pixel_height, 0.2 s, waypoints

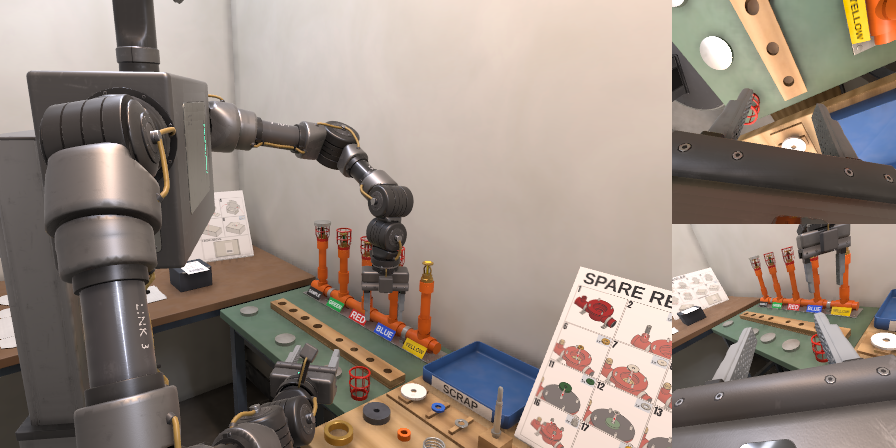R -36 483 836, 19 0 98, 98 0 -19, 66. L 120 513 1077, 0 100 0, 100 0 -3, 68. Base. Camera 668, 0 25 97, 100 -1 0

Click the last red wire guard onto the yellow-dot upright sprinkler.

R315353185500500500500 L373331130500500500500 B500500500
